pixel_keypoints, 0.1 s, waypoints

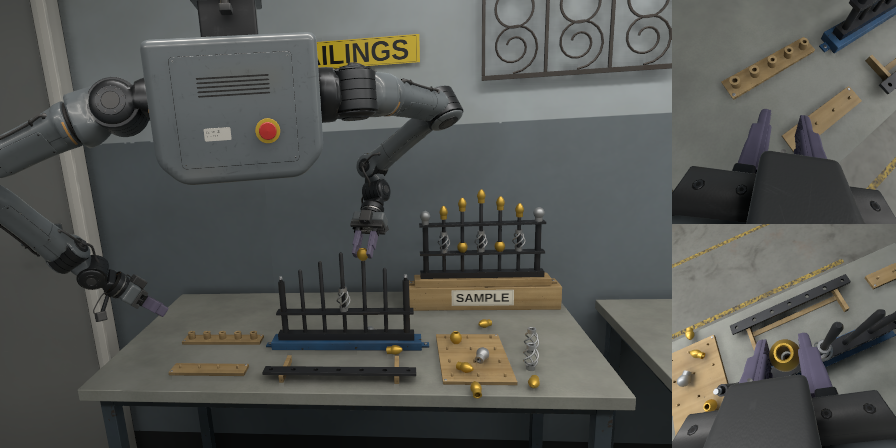R 75 80 1430, -22 85 -47, -92 -3 38, 32. L -489 235 1406, 60 54 59, 62 15 -77, 29. Base. Camera 1468, -6 -97 -24

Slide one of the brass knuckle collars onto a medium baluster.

R533507505529561509522561501 L287594500327628500321621500 B500500500
